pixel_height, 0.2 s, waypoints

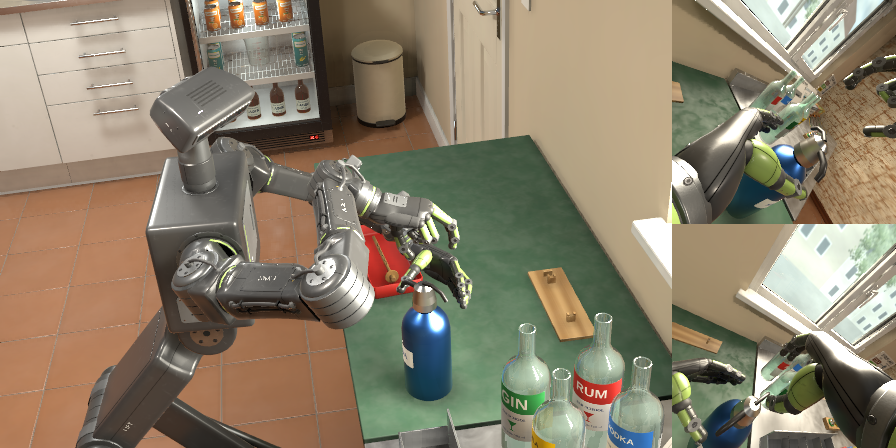R 83 941 1399, 36 93 -5, 92 -36 -14, 67, tips 15 6 124, 24 87 125, 6 87 125, -10 40 66, -22 39 59. L 85 1074 1442, -27 14 -95, -96 -2 27, 96, tips 15 12 123, 21 -106 124, 4 -107 125, -13 -107 121, -28 -104 102. Base. Camera 1277, -5 53 85, 100 9 0

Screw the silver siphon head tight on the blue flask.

R429246335500500501501t500499500i500501500m500500500r500500499l501500499 L434278210498502498500t500501499i500501500m499500500r500500500l499500500 B500500500
